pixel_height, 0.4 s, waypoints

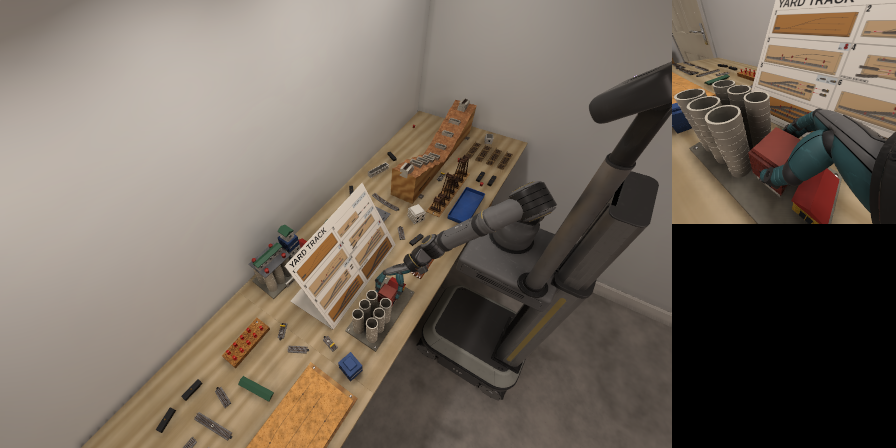R 95 1022 561, -24 75 -62, -92 3 39, 52, tips 13 9 105, 18 77 107, 3 72 106. Base. Camera 1091, -6 76 65, 100 8 0

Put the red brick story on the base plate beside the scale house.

R387295051500499501485t499509499i500501500m500491499
